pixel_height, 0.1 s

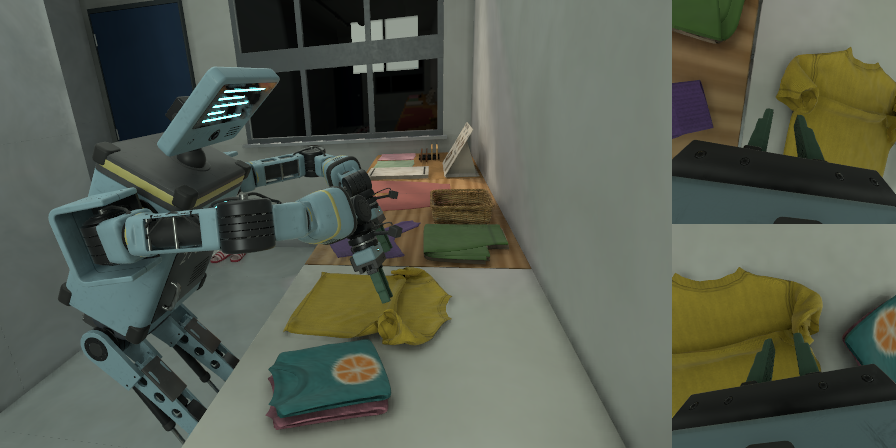R 82 476 880, 32 90 -30, -25 -23 -94, 28. L 118 470 1168, 37 88 -29, -26 -20 -95, 31. Base. Camera 556, -2 31 95, 100 7 0

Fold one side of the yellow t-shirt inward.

R383293087506499499500 L386246086 B500500500
